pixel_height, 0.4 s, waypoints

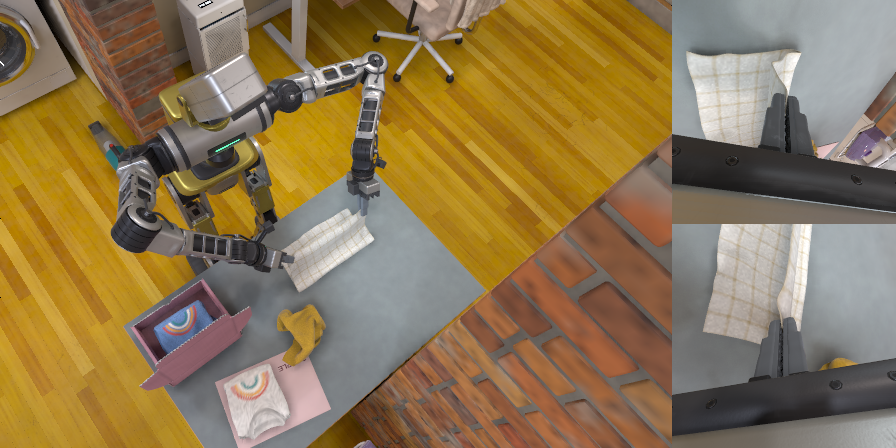R -18 1436 547, 66 73 19, 72 -54 -44, 2. L 204 1440 715, 10 85 -51, 49 -49 -72, 2. Base. Camera 1546, 8 90 42, 100 -8 0

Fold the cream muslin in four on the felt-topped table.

R284256096485495497498 L359208094494500491499 B500500500
